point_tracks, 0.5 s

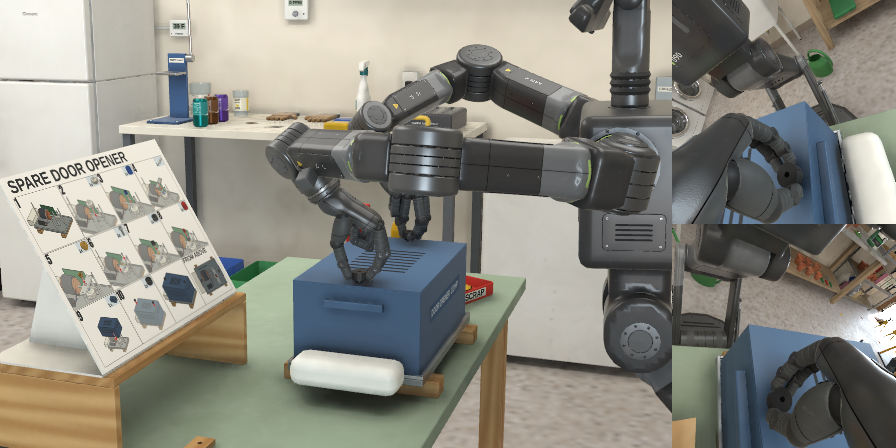R 139 15 1878, 0 97 23, 58 19 -79, 18, tips 15 29 124, 24 62 125, 6 63 125, -10 43 56, -22 42 51. L 37 77 1603, -1 97 23, -100 0 -4, 18, tips 17 -30 124, 24 -63 125, 6 -62 124, -10 -43 56, -22 -41 51. Base. Camera 630, 0 -98 -22
0: (409.2, 168.3, 1.850)
1: (401.8, 228.8, 1.893)
2: (414.6, 232.6, 1.863)
3: (0.015, 0.029, 0.124)
4: (0.024, 0.062, 0.125)
5: (0.006, 0.063, 0.125)
6: (-0.010, 0.043, 0.056)
7: (-0.022, 0.042, 0.051)
10: (358.9, 197.7, 1.575)
11: (346.3, 270.4, 1.602)
12: (369.9, 270.2, 1.603)
13: (0.017, -0.030, 0.124)
14: (0.024, -0.063, 0.125)
15: (0.006, -0.062, 0.124)
16: (-0.010, -0.043, 0.056)
17: (-0.022, -0.041, 0.051)
base: (0.000, 0.000, 0.000)

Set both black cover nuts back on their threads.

0: (408.9, 169.5, 1.850)
1: (401.0, 229.6, 1.896)
2: (415.0, 234.4, 1.858)
3: (0.015, 0.025, 0.124)
4: (0.024, 0.068, 0.125)
5: (0.007, 0.068, 0.125)
10: (359.3, 199.0, 1.577)
11: (344.7, 271.5, 1.605)
12: (373.6, 271.8, 1.602)
13: (0.016, -0.024, 0.123)
14: (0.024, -0.068, 0.125)
15: (0.006, -0.068, 0.124)
17: (-0.021, -0.041, 0.052)
